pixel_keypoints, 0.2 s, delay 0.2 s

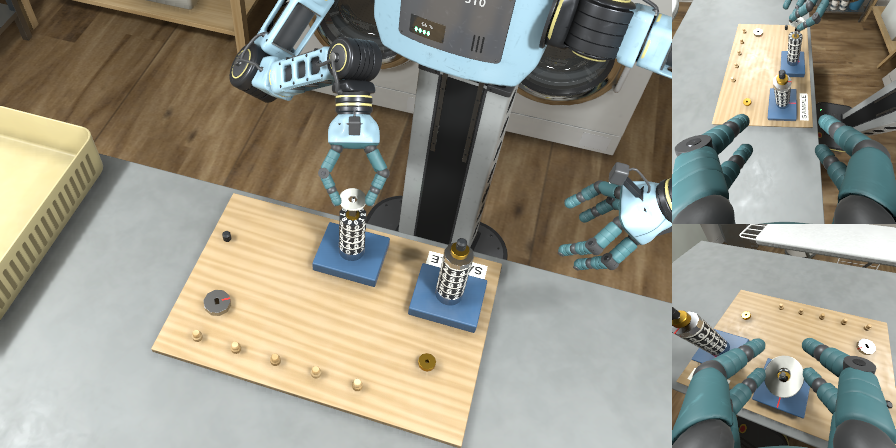R 28 -45 1157, -1 100 10, -100 -1 0, 37, tips 19 -27 131, 19 27 131, -19 28 131, -19 -28 131. L 351 12 1024, -63 30 72, 28 -77 57, 71, tips 19 44 131, 19 -44 131, -19 -44 131, -19 44 131. Camera 1111, 0 -59 -81

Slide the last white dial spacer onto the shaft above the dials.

R517357508534466509497466509t500500500i500500500m500493498r500506499 L818472500742473501736550499i500500499m500501501r500499501
